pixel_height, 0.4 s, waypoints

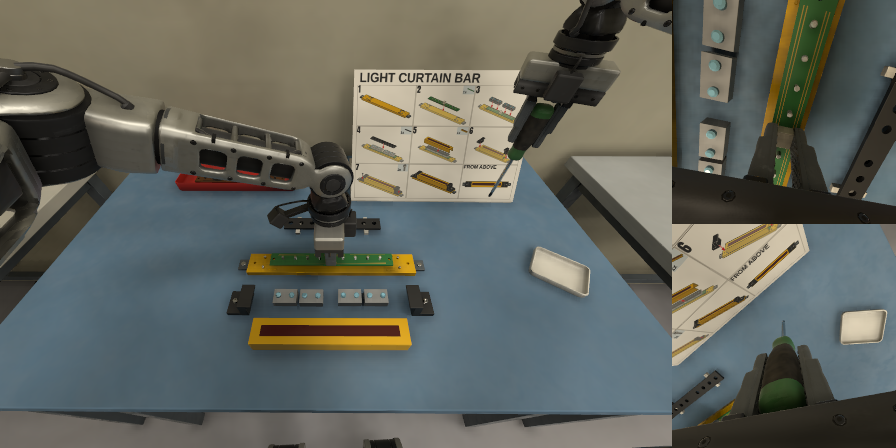R 341 244 422, 0 100 0, 89 0 -45, 29. L -10 430 294, 1 100 0, 1 0 100, 15. Base. Head -2 49. Camera 471, 0 75 66, 100 0 0

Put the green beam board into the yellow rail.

R525136227500500500490 L330257033500500500485 B500500500
